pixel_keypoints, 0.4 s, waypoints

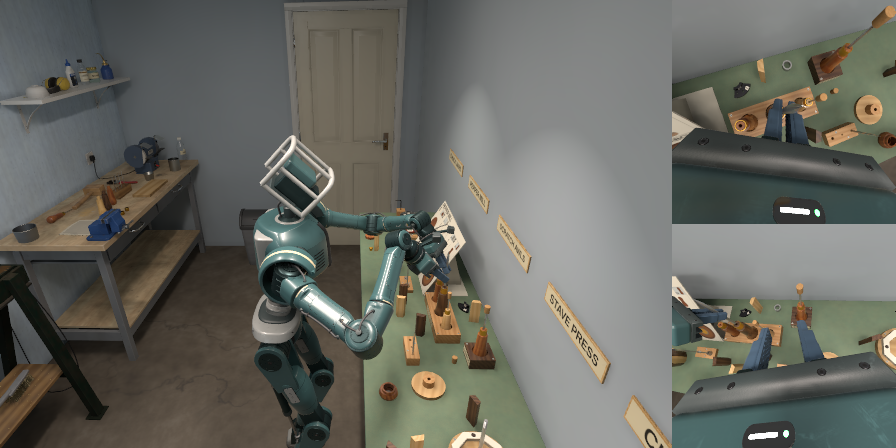R 329 159 1286, 72 53 46, 24 44 -87, 37. L 409 168 1519, 49 87 9, -54 39 -75, 7. Base. Camera 1076, -2 -89 -45

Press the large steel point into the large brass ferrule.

R580546501 L593528504608571506609568501 B499501501
